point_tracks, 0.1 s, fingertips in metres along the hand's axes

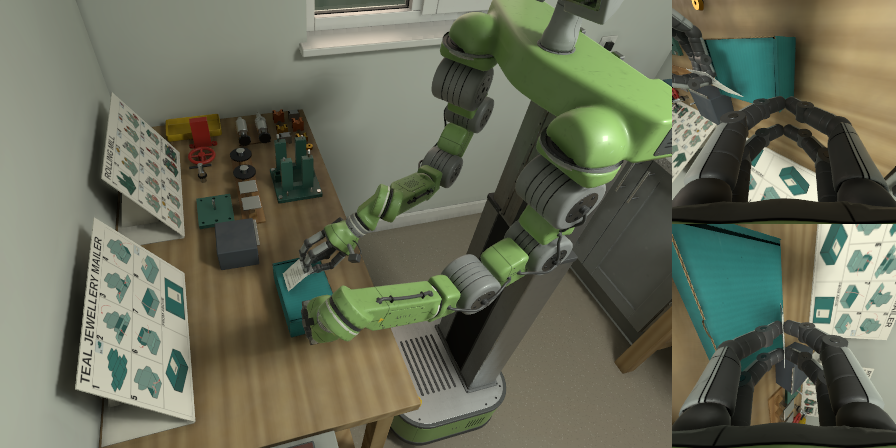R -71 100 1146, -76 59 27, -58 -41 -70, 0, tips 18 -7 146, 18 6 147, -18 7 146, -18 -6 146. L -49 220 1023, -26 26 93, 21 96 -21, 0, tips 18 8 146, 18 -5 146, -18 -7 145, -18 6 145. Base. Camera 1893, 4 -69 -72
0: (342.9, 234.7, 1.114)
1: (309.2, 264.0, 1.153)
2: (304.2, 261.2, 1.139)
3 thumb: (0.018, -0.007, 0.146)
4 index: (0.018, 0.006, 0.147)
5 middle: (-0.018, 0.007, 0.146)
6 ring: (-0.018, -0.006, 0.146)
10: (326.5, 317.1, 0.911)
11: (314.4, 325.1, 1.021)
12: (312.6, 316.2, 1.025)
13 thumb: (0.018, 0.008, 0.146)
14 index: (0.018, -0.005, 0.146)
15 middle: (-0.018, -0.007, 0.145)
16 ring: (-0.018, 0.006, 0.145)
base: (0.000, 0.000, 0.000)

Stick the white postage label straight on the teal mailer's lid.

0: (344.2, 236.8, 1.121)
1: (312.1, 266.4, 1.164)
2: (307.0, 263.9, 1.151)
3 thumb: (0.018, -0.003, 0.145)
4 index: (0.018, 0.000, 0.144)
5 middle: (-0.018, 0.001, 0.144)
6 ring: (-0.018, -0.001, 0.144)
10: (324.8, 314.5, 0.918)
11: (312.3, 321.9, 1.028)
12: (310.6, 313.1, 1.032)
13 thumb: (0.018, 0.005, 0.145)
14 index: (0.018, -0.002, 0.144)
15 middle: (-0.018, -0.003, 0.145)
16 ring: (-0.018, 0.003, 0.144)
